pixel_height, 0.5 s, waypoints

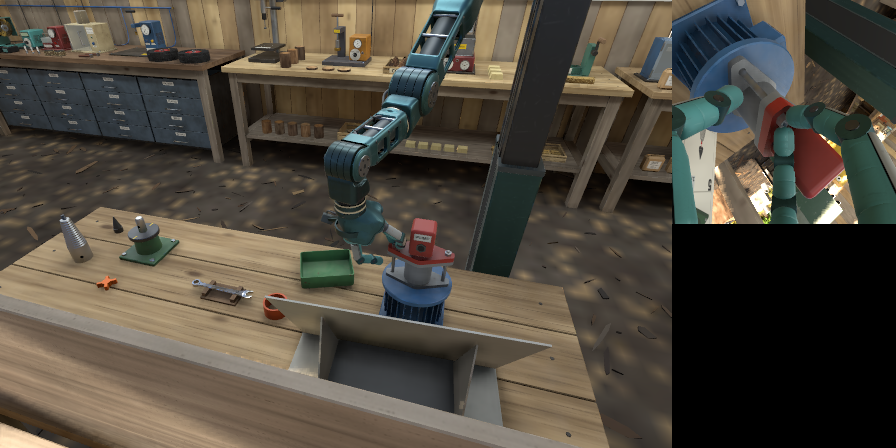R 116 488 644, 62 71 32, 64 -70 32, 32, tips 0 -47 153, 10 6 151, -13 7 153. Base. Camera 692, -1 56 83, 100 1 0

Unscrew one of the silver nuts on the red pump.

R391239213500497501501t500500500i502501502m501499500 B500500500
